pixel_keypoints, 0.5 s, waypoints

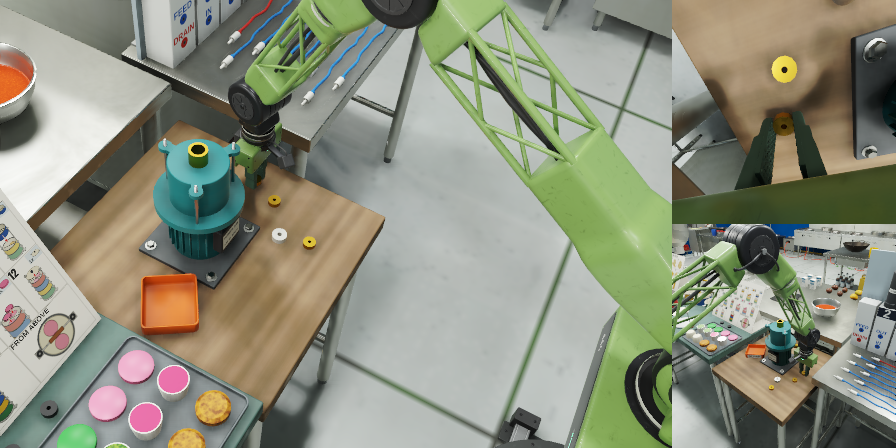R -168 -87 1540, -12 62 78, -47 66 -59, 23. Base. Camera 1190, 12 -61 -78

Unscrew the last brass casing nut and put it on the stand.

R421385509421440504415448513 B500500500
